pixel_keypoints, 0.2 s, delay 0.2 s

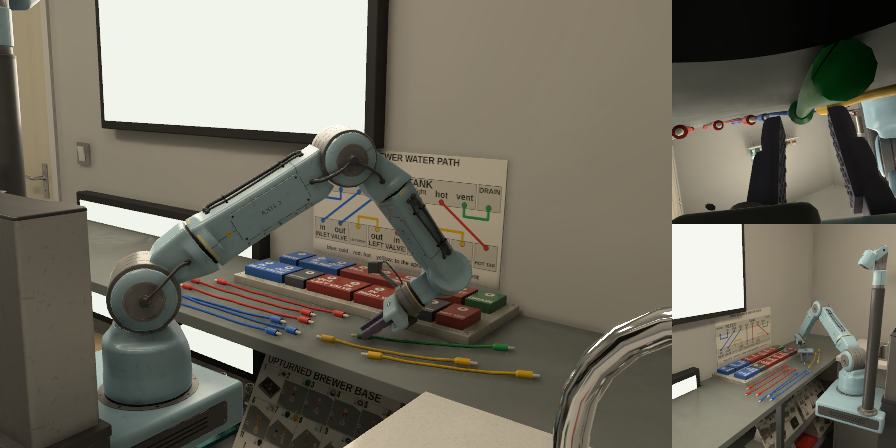R 63 209 1280, -80 58 18, -7 20 -98, 27. Base. Camera 474, 2 -98 -19

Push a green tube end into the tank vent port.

R577608501529655491530660511 B500500500
